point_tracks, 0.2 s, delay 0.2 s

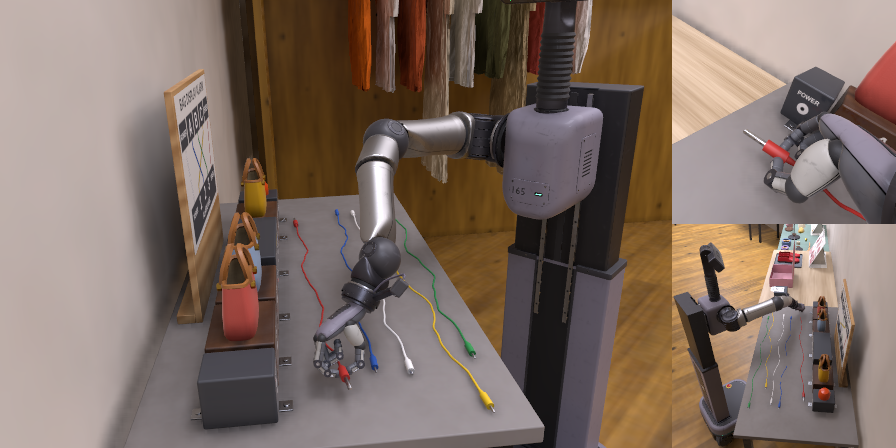R 9 239 878, 16 98 -14, -97 12 -23, 4, tips 15 27 90, 15 48 92, 5 37 53, -8 35 48. Base. Camera 562, -4 -94 -35
0: (329.0, 299.6, 0.895)
1: (348.3, 375.0, 0.881)
2: (333.6, 377.8, 0.876)
3: (0.015, 0.027, 0.090)
4: (0.015, 0.048, 0.092)
5: (0.005, 0.037, 0.053)
6: (-0.008, 0.035, 0.048)
base: (0.000, 0.000, 0.000)

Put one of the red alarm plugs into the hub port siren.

0: (329.1, 295.7, 0.892)
1: (347.4, 371.5, 0.878)
2: (335.0, 373.8, 0.874)
3: (0.015, 0.032, 0.088)
4: (0.016, 0.043, 0.089)
5: (0.005, 0.038, 0.052)
6: (-0.008, 0.036, 0.047)
